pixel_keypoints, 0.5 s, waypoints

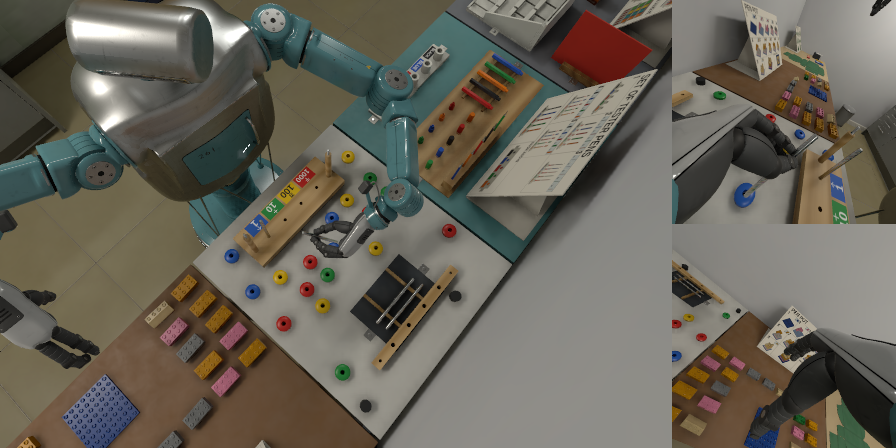R -420 158 644, -1 30 95, 68 70 -22, 96, tips 15 -12 123, 21 106 124, 4 106 125. L -43 29 961, -84 -8 53, 16 -98 11, 3, tips 15 -38 124, 21 -55 126, 3 -55 125. Base. Camera 1882, 1 -31 -95

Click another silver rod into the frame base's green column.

L495521529455476491451484490t501487496i499508497m500504498
